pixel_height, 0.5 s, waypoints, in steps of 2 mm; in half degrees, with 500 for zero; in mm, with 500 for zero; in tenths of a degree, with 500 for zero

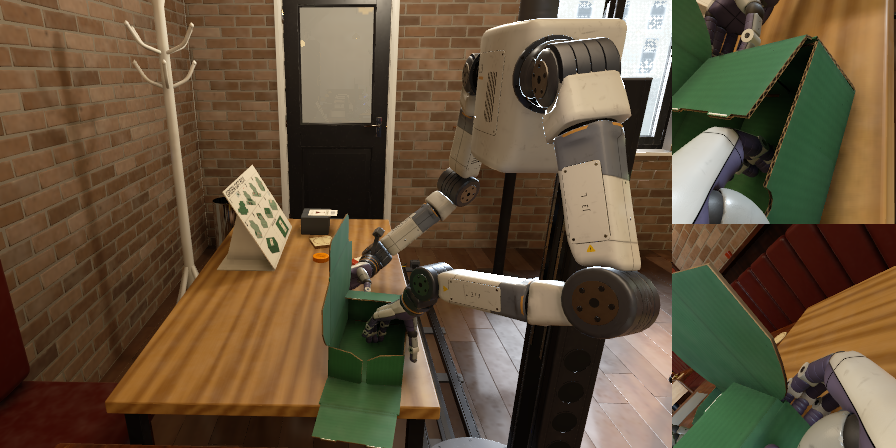R 55 545 1011, 17 22 -96, -98 -8 -19, 35, tips 15 30 122, 20 81 125, 3 80 125, -13 77 122, -27 76 109. L 135 594 861, -3 100 -9, 61 -6 -79, 95, tips 16 8 123, 21 -100 125, 4 -103 124, -12 -106 122, -29 -104 102. Base. Camera 1413, 0 33 95, 100 0 0

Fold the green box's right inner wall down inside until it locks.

R357300434499499500510t500487502i501496500m501500501r500499499l500500500 L397356399491500493493t500499501i503504502m499507504r500500500l500500500 B500500500
